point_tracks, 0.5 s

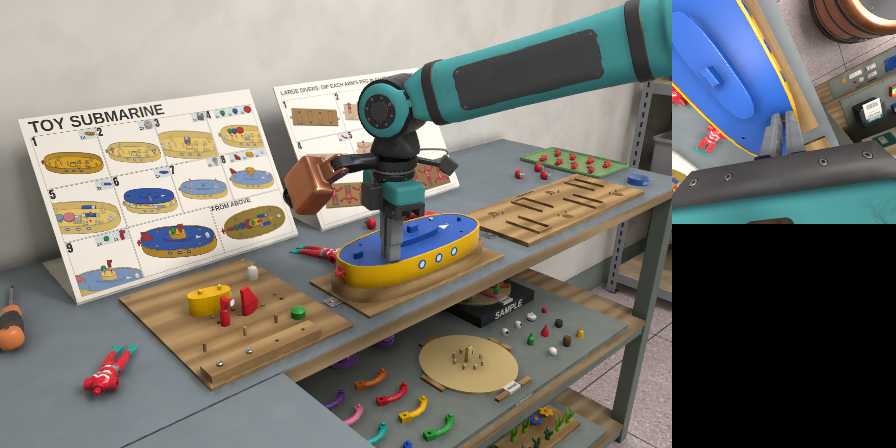R 85 41 937, 1 93 37, 40 34 -85, 7. Base. Camera 460, -1 -93 -38
0: (391.9, 175.4, 0.892)
1: (385.6, 246.5, 0.949)
2: (393.9, 253.0, 0.926)
base: (0.000, 0.000, 0.000)

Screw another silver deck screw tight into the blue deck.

0: (391.7, 175.8, 0.892)
1: (393.9, 248.0, 0.944)
2: (385.4, 251.9, 0.930)
